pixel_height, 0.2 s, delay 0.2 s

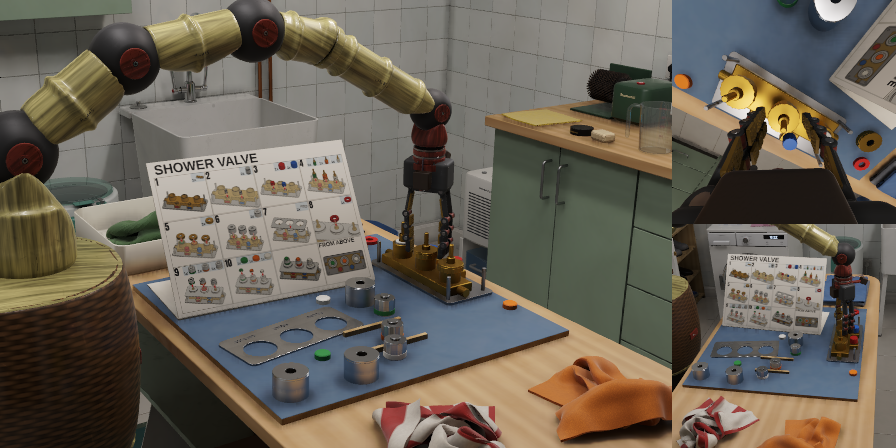R 188 666 1827, 1 100 0, -91 1 42, 59. Base. Camera 755, 0 32 95, 100 -1 0

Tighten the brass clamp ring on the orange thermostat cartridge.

R426243090499398500500 B500500500
